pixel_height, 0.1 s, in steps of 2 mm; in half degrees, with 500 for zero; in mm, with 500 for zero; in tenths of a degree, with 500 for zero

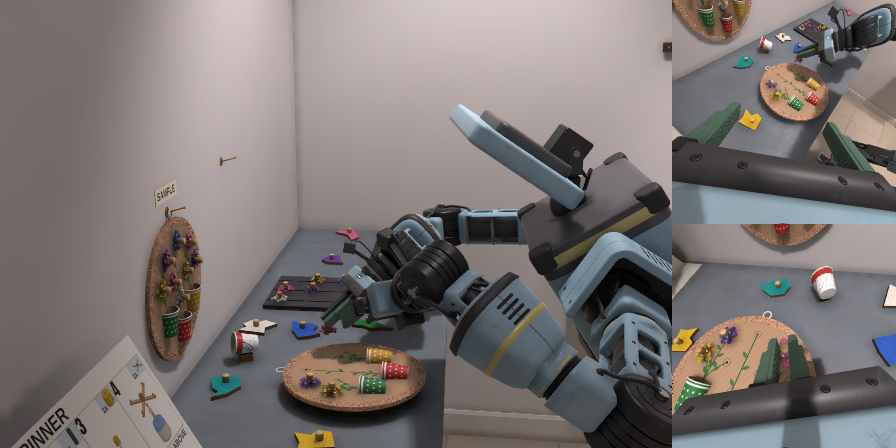R -23 612 1500, -74 62 -25, -32 -1 95, 13. L 68 457 1135, -29 58 76, 93 -1 36, 110. Base. Camera 1506, 0 26 97, 100 1 0

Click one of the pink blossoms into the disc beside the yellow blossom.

R332329446500490500499 L381314524500500500500 B500500500
